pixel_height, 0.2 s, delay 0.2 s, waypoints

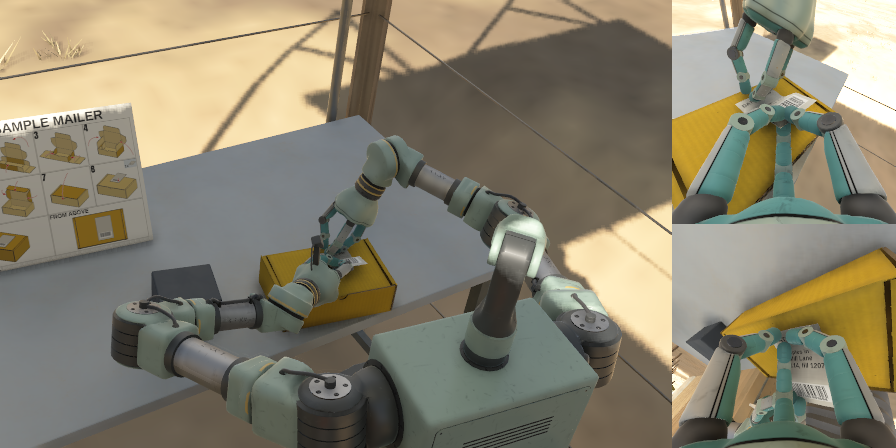R 134 1198 1438, -39 91 -16, 75 21 -63, 8, tips 0 -12 147, 9 6 145, -10 6 146. L 146 1170 1349, 43 27 86, 76 -62 -18, 0, tips 0 7 146, 6 -2 146, -7 -4 147. Base. Camera 1291, 8 62 78, 99 -12 0

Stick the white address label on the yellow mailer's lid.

R329248088501500499501t500500500i501501501m500500500 L337265122t500498499i497502498m504502498 B500500500
